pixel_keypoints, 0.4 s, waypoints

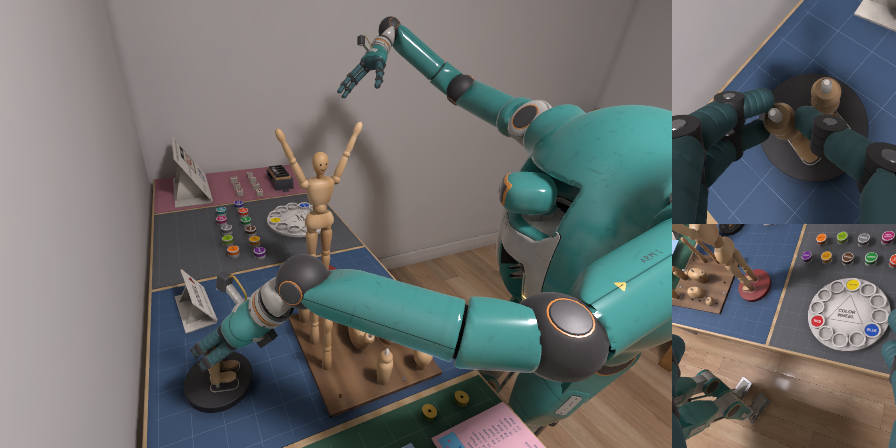R 72 -412 1065, -42 88 -23, -66 -13 74, 126, tips 0 -75 146, 12 74 147, -12 74 147. L -202 206 582, -67 55 49, 44 -23 87, 13, tips 0 15 146, 12 -14 147, -12 -16 147. Base. Camera 584, 4 -87 -49

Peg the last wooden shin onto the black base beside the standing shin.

R538250500 L419646511383686499374696519t500497499i500502499m500501500 B500500500
